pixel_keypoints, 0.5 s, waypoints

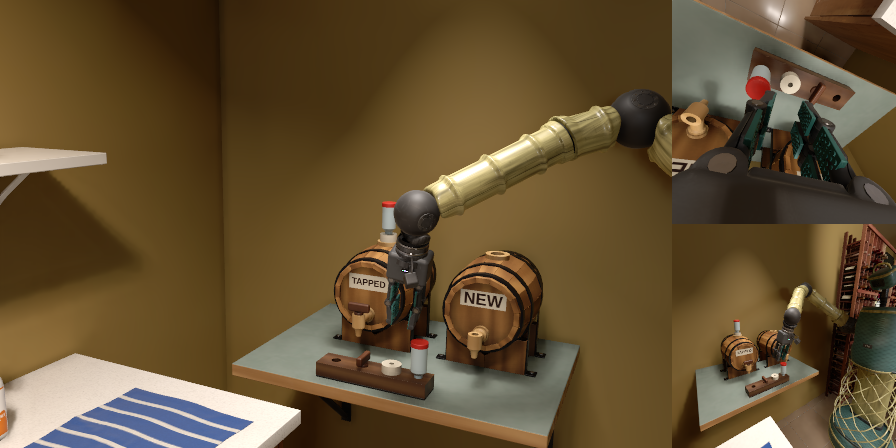R 139 183 1353, -6 88 46, -93 -22 30, 32. Camera 613, 1 -98 -20

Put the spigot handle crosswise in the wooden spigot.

R541555589545640547523635552
